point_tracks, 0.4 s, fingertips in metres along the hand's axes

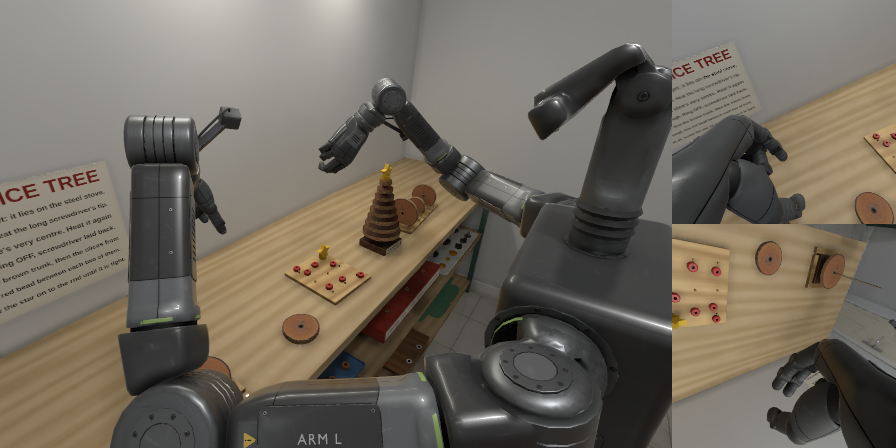R -22 -166 910, -62 15 77, -31 85 -42, 18, tips 15 30 124, 24 63 125, 6 64 125, -10 40 66, -22 39 60. L -220 -4 610, 26 68 69, 74 32 -59, 26, tips 15 -18 124, 15 -76 126, 6 -44 74, -10 -40 66, -21 -39 59. Base. Camera 646, 2 -89 -46
0: (357.2, 144.6, 0.818)
1: (328.9, 154.0, 0.919)
2: (324.1, 165.4, 0.902)
3 thumb: (0.015, 0.030, 0.124)
4 index: (0.024, 0.063, 0.125)
5 middle: (0.006, 0.064, 0.125)
6 ring: (-0.010, 0.040, 0.066)
7 little: (-0.022, 0.039, 0.060)
10: (170.2, 166.9, 0.527)
11: (217.1, 225.1, 0.597)
12: (203.2, 216.6, 0.624)
13 thumb: (0.015, -0.018, 0.124)
14 index: (0.015, -0.076, 0.126)
15 middle: (0.006, -0.044, 0.074)
16 ring: (-0.010, -0.040, 0.066)
17 little: (-0.021, -0.039, 0.059)
base: (0.000, 0.000, 0.000)

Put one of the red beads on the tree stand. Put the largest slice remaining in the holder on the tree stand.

0: (357.6, 144.6, 0.820)
1: (329.3, 154.0, 0.921)
2: (324.6, 165.3, 0.904)
7 little: (-0.022, 0.039, 0.059)
10: (171.4, 166.3, 0.529)
11: (218.1, 224.4, 0.598)
12: (204.1, 216.0, 0.626)
13 thumb: (0.014, -0.019, 0.124)
14 index: (0.015, -0.075, 0.126)
15 middle: (0.006, -0.044, 0.073)
base: (0.020, -0.107, 0.003)
